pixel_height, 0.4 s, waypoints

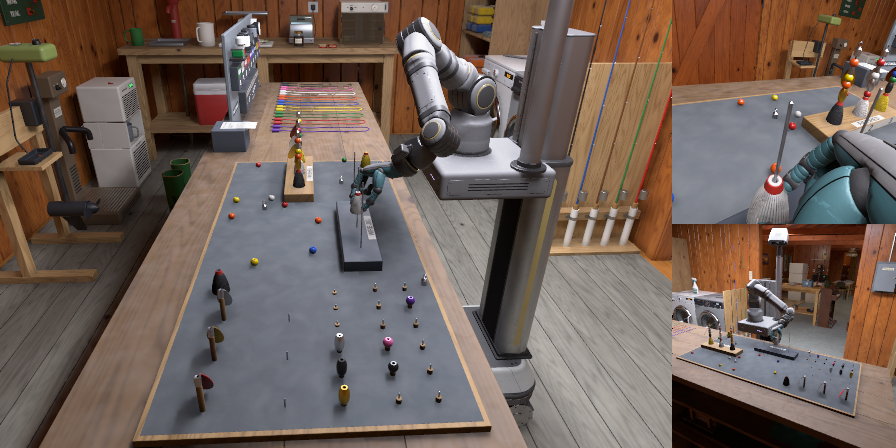R 52 441 939, -44 83 -35, -62 0 78, 13, tips 12 21 104, 12 57 105, 5 37 57. Base. Camera 535, 0 46 89, 100 0 0

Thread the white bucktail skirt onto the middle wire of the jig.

R358218056500500500501t500499500i500501500m500500500 B500500500
